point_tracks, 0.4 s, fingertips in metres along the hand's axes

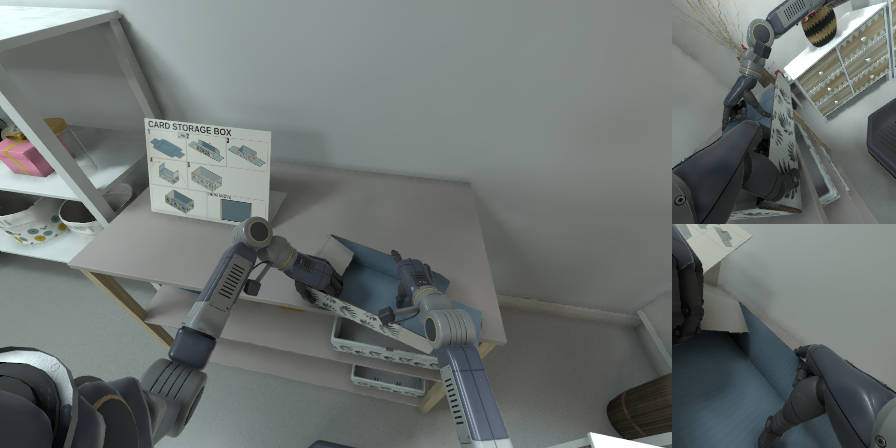R 157 145 732, -11 32 94, -5 -95 31, 82, tips 15 -16 120, 15 119 117, 6 44 75, -10 40 66, -22 39 59. L -40 183 698, 13 70 70, -98 -4 22, 27, tips 22 -30 122, 19 -73 125, 4 -72 124, -13 -88 122, -29 -92 108. Base. Camera 1463, 0 -70 -71
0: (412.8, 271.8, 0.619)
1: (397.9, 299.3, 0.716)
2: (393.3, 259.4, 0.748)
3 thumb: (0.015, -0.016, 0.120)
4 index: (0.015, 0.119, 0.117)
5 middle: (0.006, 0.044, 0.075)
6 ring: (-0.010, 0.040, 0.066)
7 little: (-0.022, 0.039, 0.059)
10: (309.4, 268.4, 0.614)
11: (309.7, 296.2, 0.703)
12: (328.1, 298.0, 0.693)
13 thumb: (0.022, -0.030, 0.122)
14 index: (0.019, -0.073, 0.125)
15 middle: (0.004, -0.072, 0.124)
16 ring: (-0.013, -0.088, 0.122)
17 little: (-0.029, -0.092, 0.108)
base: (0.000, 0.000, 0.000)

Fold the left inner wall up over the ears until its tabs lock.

0: (411.3, 273.7, 0.632)
1: (396.9, 299.3, 0.728)
2: (391.9, 266.0, 0.758)
3 thumb: (0.013, -0.016, 0.120)
4 index: (0.021, 0.091, 0.128)
5 middle: (0.007, 0.046, 0.077)
6 ring: (-0.010, 0.044, 0.070)
7 little: (-0.021, 0.039, 0.059)
10: (307.4, 269.1, 0.621)
11: (313.3, 297.5, 0.706)
12: (321.0, 298.5, 0.701)
13 thumb: (0.018, -0.049, 0.117)
14 index: (0.021, -0.053, 0.121)
15 middle: (0.005, -0.064, 0.123)
16 ring: (-0.013, -0.082, 0.122)
17 little: (-0.027, -0.091, 0.108)
